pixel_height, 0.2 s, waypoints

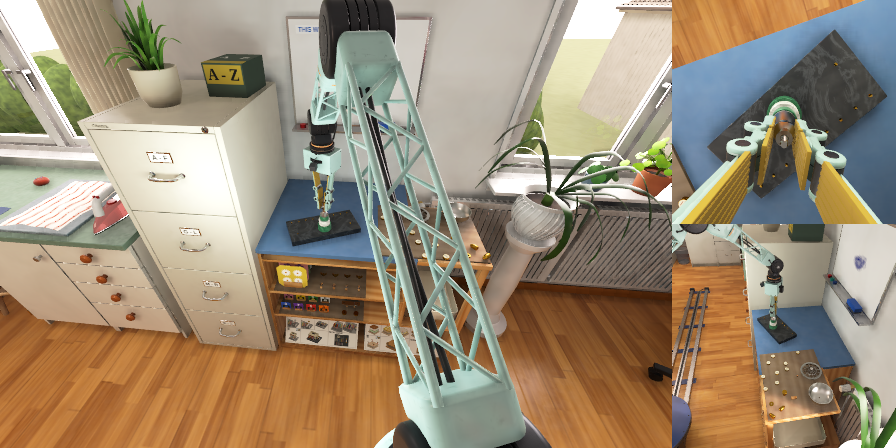R -50 659 979, 0 100 0, -85 0 53, 23. Base. Camera 817, 0 62 79, 100 0 0

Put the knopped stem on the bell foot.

R323203158500500500491 B500500500
